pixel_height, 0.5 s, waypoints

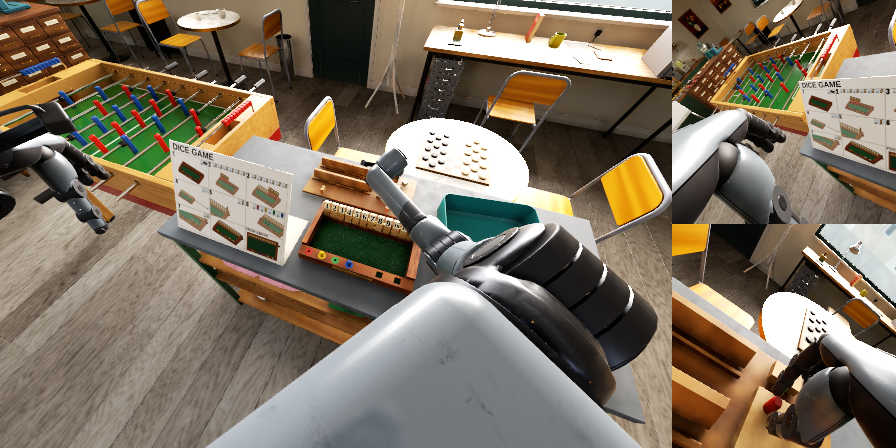R 200 659 681, 1 100 6, 43 -6 90, 8, tips 17 29 124, 25 62 125, 6 44 74, -13 40 66. L -363 270 244, 0 100 0, 56 0 -83, 96, tips 17 13 122, 29 -106 123, 6 -107 125, -18 -107 121. Base. Head -34 54. Camera 707, 0 81 59, 100 0 0

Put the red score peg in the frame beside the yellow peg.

R387181045500500500492t500505500i500491498m500500500r500500499 L093197437 B500500500
